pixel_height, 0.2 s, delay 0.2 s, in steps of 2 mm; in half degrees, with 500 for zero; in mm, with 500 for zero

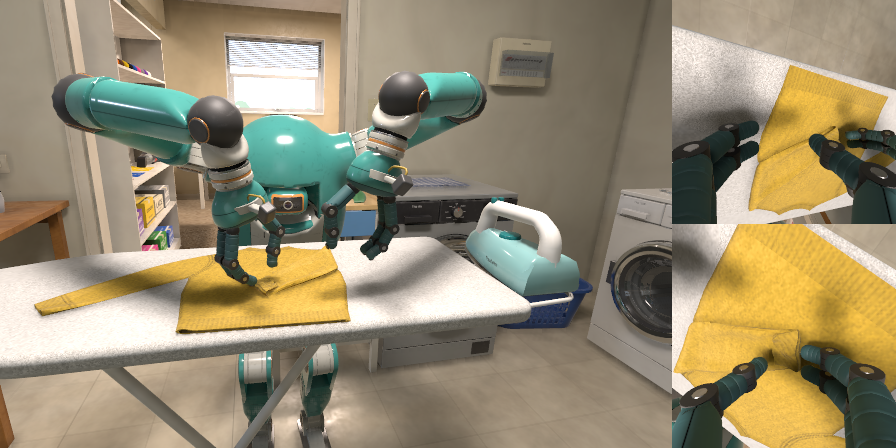R -120 239 571, 18 96 20, -66 26 -71, 33, tips 0 -26 146, 12 25 147, -12 25 147. L 29 195 565, -30 95 -7, -88 -30 -36, 50, tips 0 34 145, 12 -33 146, -12 -33 146. Camera 1165, 1 28 96, 100 -2 0

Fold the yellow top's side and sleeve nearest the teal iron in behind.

R259276454500500500501t500500500i500500500m500500500 L351243485500500500501t500500500i500500500m500500500
